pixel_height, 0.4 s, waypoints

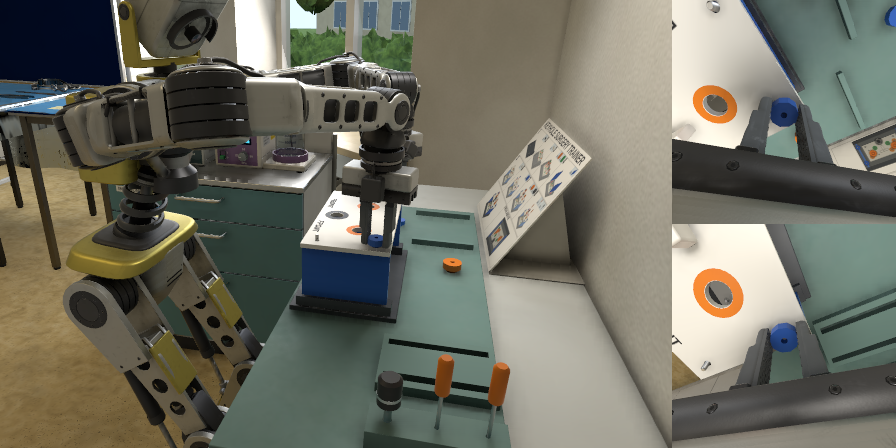R 75 333 741, 0 100 0, 92 0 -39, 26. L 123 332 980, 0 100 0, 83 0 56, 26. Base. Camera 496, 1 39 92, 100 -2 0

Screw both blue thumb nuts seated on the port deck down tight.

R376237163500429500515 L390190164500430500515
